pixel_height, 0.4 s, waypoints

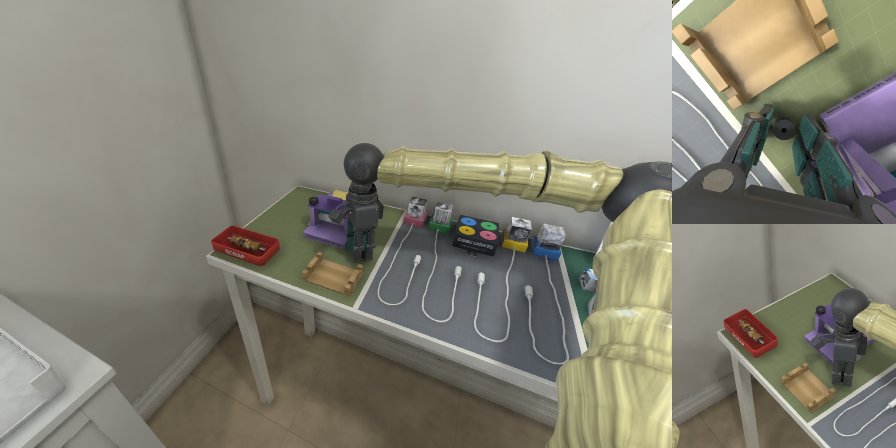R 60 471 582, 0 100 0, -27 0 96, 36. Base. Head -25 34. Camera 497, 0 56 83, 100 0 0

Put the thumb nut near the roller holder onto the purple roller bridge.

R358249023500500500464 E500500
